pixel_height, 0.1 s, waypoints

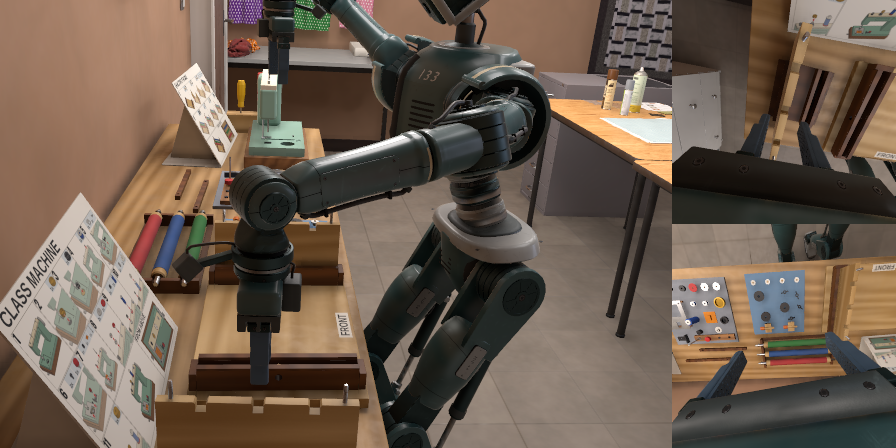R -113 242 1484, 0 100 0, 25 0 -97, 110. L -66 456 694, 0 100 0, -3 0 100, 40. Base. Camera 651, 2 37 93, 100 -5 0

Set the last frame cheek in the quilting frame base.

R277073409 L260367186500500500500 B501500500
